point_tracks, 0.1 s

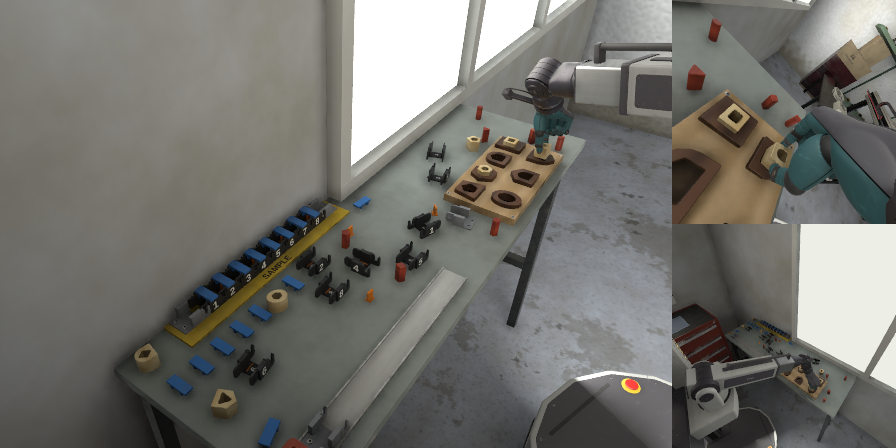R 522 -198 1392, 4 86 51, 61 -43 67, 7, tips 16 29 122, 16 70 123, 7 32 70, -7 29 65, -17 31 57. Base. Camera 761, 0 -79 -62
0: (549.6, 98.1, 1.330)
1: (540.1, 146.2, 1.383)
2: (543.9, 142.6, 1.401)
3: (0.016, 0.029, 0.122)
4: (0.016, 0.070, 0.123)
5: (0.007, 0.032, 0.070)
6: (-0.007, 0.029, 0.065)
7: (-0.017, 0.031, 0.057)
base: (0.000, 0.000, 0.000)

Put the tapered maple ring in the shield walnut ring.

0: (549.9, 98.8, 1.330)
1: (539.8, 145.9, 1.388)
2: (542.7, 143.2, 1.401)
3: (0.018, 0.047, 0.116)
4: (0.018, 0.050, 0.119)
6: (-0.008, 0.029, 0.063)
7: (-0.016, 0.031, 0.058)
